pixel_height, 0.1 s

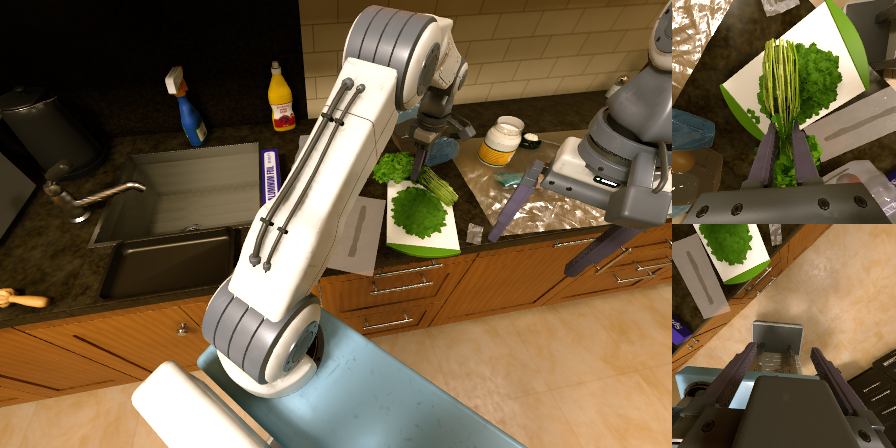R 248 301 205, 0 100 0, 82 0 -57, 80. L 209 497 573, -1 100 0, -60 -1 -80, 18. Camera 599, 0 78 63, 100 0 0

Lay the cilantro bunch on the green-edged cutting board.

R533247299 L428166101501474499498
